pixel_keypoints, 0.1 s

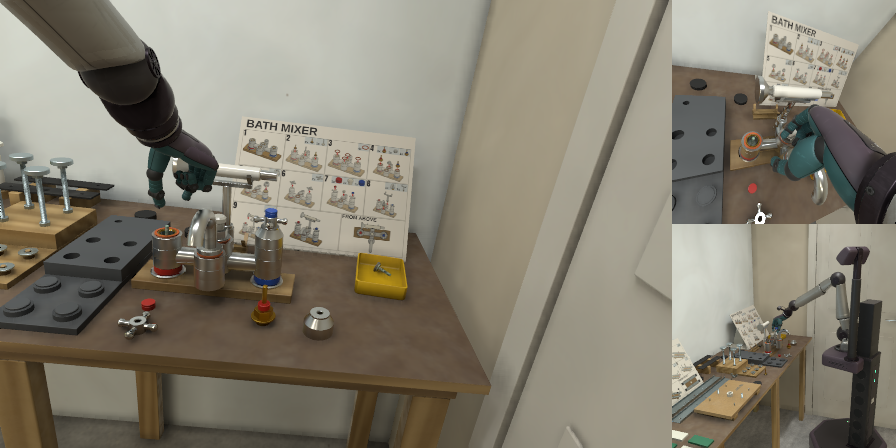R -255 -44 639, -33 80 50, 53 -28 80, 20, tips 15 22 124, 15 71 126, 6 43 74, -10 40 66, -21 39 60. Base. Camera 407, 12 -92 -36

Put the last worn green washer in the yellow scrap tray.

R339377580321477577344468575t500500500i500500500m500500500r500500500l501500499 B500500500
